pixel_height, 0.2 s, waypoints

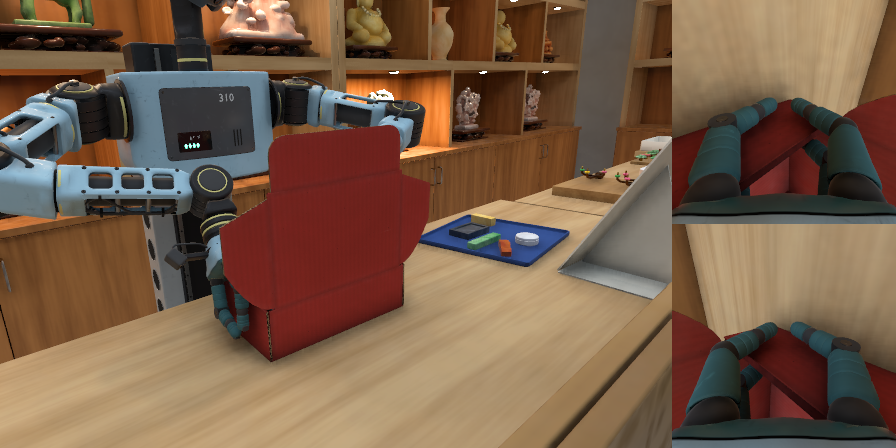R -132 305 565, 34 73 -59, -51 67 53, 12, tips 18 -14 131, 19 15 131, -19 15 131, -19 -14 131. L 67 300 706, 42 75 -51, 44 -66 -61, 13, tips 19 15 131, 19 -15 131, -19 -15 131, -19 15 131. Base. Camera 342, -1 28 96, 100 4 0

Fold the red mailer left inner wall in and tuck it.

R249325032499500497501t500500500i500500500m500500500 L378253078510500513501t500500500i500501500m500500501r500500500 B500500500
